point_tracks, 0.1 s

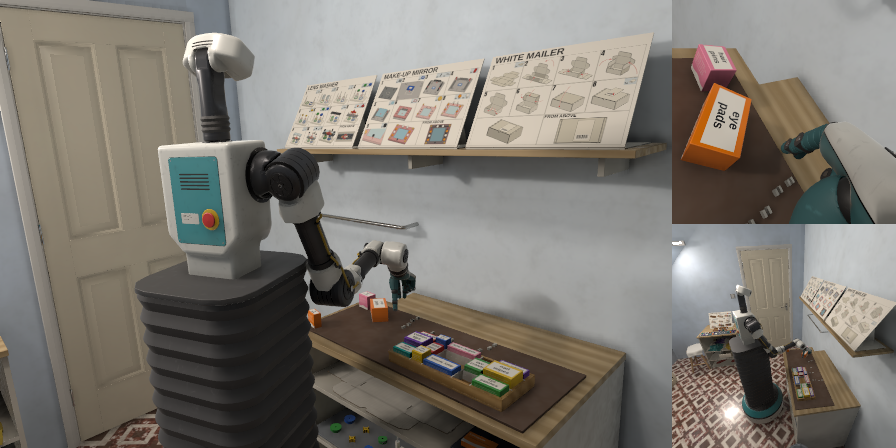R 212 260 1601, 6 98 21, 32 -22 92, 96, tips 15 -12 123, 24 102 125, 6 106 125, -10 41 66, -21 39 59. Base. Camera 699, -6 -98 -21
0: (396.7, 266.0, 1.576)
1: (394.3, 306.6, 1.548)
2: (401.0, 293.9, 1.655)
3: (0.015, -0.012, 0.123)
4: (0.024, 0.102, 0.125)
5: (0.006, 0.106, 0.125)
6: (-0.010, 0.041, 0.066)
7: (-0.021, 0.039, 0.059)
base: (0.000, 0.000, 0.000)

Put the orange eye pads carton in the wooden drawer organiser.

0: (385.9, 262.8, 1.619)
1: (386.1, 302.4, 1.589)
2: (387.9, 290.1, 1.701)
3: (0.015, -0.012, 0.124)
4: (0.024, 0.105, 0.125)
6: (-0.010, 0.041, 0.065)
7: (-0.022, 0.039, 0.059)
